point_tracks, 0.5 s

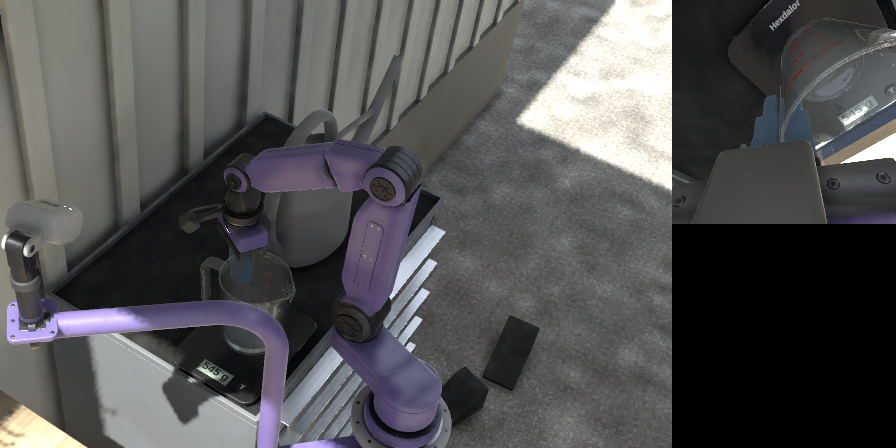R -162 83 1615, -8 75 65, 47 61 -64, 8. Camera 1312, 11 -71 -69
0: (241.3, 218.7, 1.537)
1: (236.6, 266.9, 1.624)
2: (243.3, 277.3, 1.606)

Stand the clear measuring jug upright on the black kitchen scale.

0: (241.0, 219.4, 1.538)
1: (232.3, 260.5, 1.637)
2: (247.8, 284.8, 1.596)
